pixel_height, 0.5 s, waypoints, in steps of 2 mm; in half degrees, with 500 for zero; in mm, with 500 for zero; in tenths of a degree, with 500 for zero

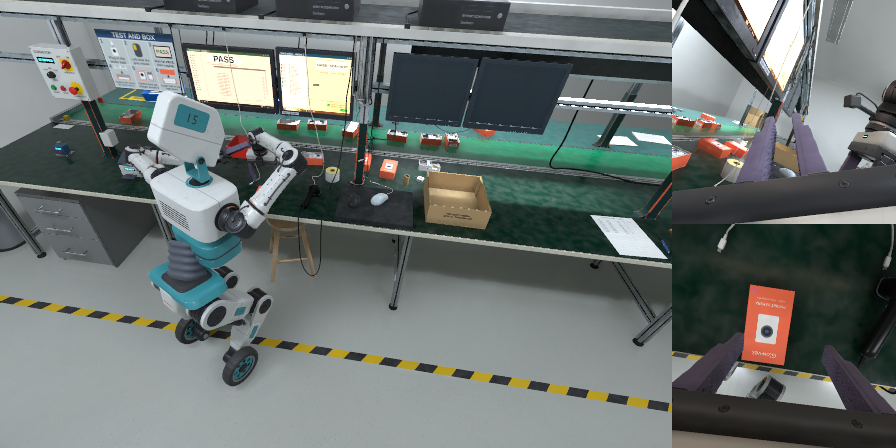R -318 933 1447, 2 98 18, 99 0 -12, 105. L -425 824 1598, 92 -36 14, -7 -51 -86, 22. Base. Camera 1838, 2 64 77, 100 -3 0

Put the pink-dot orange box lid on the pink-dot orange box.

R266177460500500500500 L246144507 B500500500
